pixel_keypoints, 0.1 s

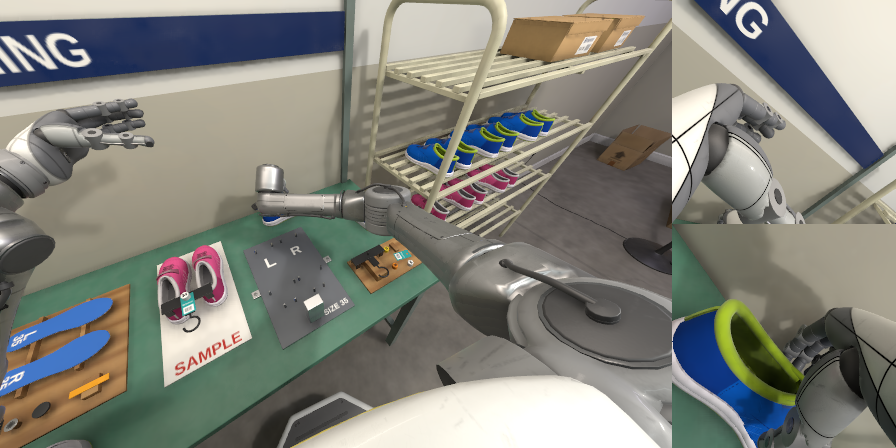R -192 -86 865, 35 46 82, -58 -59 57, 71, tips 11 7 134, 25 94 136, 6 95 135, -11 95 131. L -338 -172 378, 80 -39 47, 60 63 -50, 104, tips 9 10 133, 25 -112 135, 7 -113 135, -11 -113 131. Base. Camera 624, 0 -70 -72

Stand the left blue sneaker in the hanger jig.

R432443517455479519447462511t499501500i500499500m500499500r500499500 L200368500306370501295327500
